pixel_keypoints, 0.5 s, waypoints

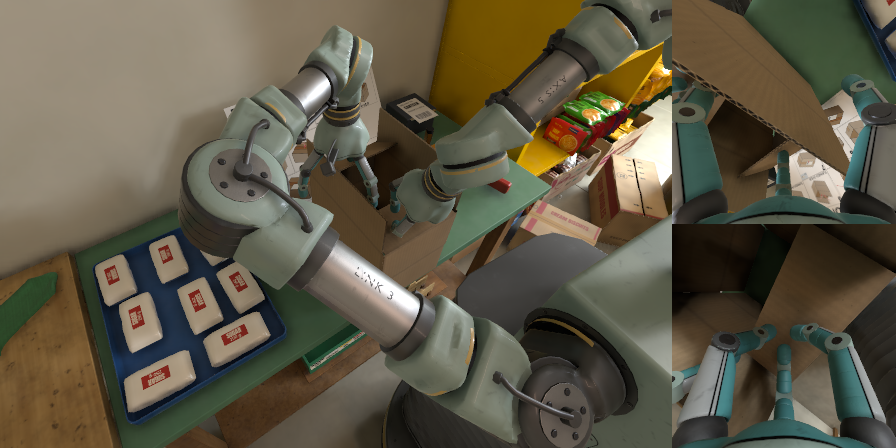R 124 -14 671, -20 30 93, 50 85 -17, 19, tips 0 -19 147, 14 8 146, -14 8 146. L 12 -80 688, 2 62 78, -96 23 -16, 136, tips 0 76 147, 65 -38 146, -66 -39 146. Base. Camera 733, -2 -63 -78

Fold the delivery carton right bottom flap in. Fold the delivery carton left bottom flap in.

R603433472563461473578489475t500500500i503501501m498501501 L508392538472475533544451530t500500500i500500500m509503502 B500500500
